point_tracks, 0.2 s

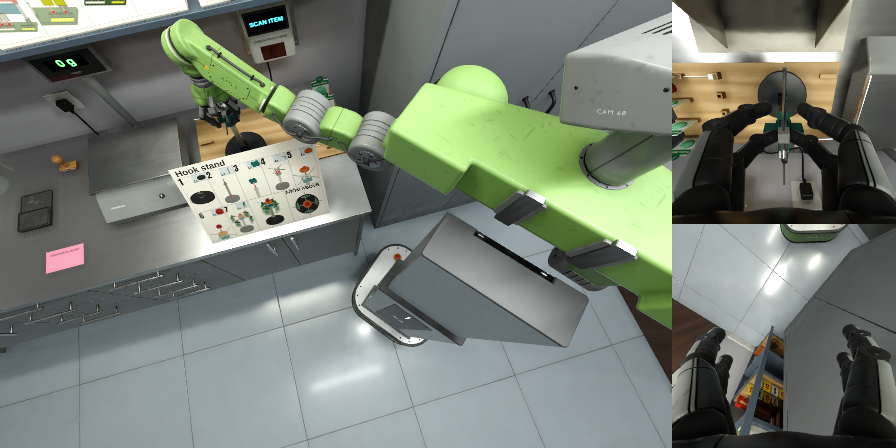R 849 -217 987, 2 31 95, -81 -55 20, 126, tips 18 -74 147, 18 74 147, -18 74 147, -18 -74 147. L -331 -316 920, 0 32 95, -97 22 -7, 26, tips 18 21 147, 18 -21 146, -18 -12 145, -18 13 145. Base. Camera 1032, -2 -31 -95
0: (634.6, 132.9, 0.873)
1: (623.8, 166.8, 0.973)
2: (578.7, 143.7, 1.002)
3: (0.018, -0.074, 0.147)
4: (0.018, 0.074, 0.147)
5: (-0.018, 0.074, 0.147)
6: (-0.018, -0.074, 0.147)
10: (208.0, 87.1, 0.806)
11: (215.9, 118.5, 0.918)
12: (231.5, 115.4, 0.922)
13: (0.018, 0.021, 0.147)
14: (0.018, -0.021, 0.146)
15: (-0.018, -0.012, 0.145)
16: (-0.018, 0.013, 0.145)
base: (0.000, 0.000, 0.000)

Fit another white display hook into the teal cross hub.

0: (634.7, 132.9, 0.873)
1: (623.8, 166.8, 0.973)
2: (578.8, 143.8, 1.002)
10: (210.1, 90.6, 0.819)
11: (217.7, 121.2, 0.931)
12: (233.0, 118.1, 0.934)
13: (0.018, 0.021, 0.146)
15: (-0.018, 0.000, 0.140)
16: (-0.018, 0.000, 0.140)
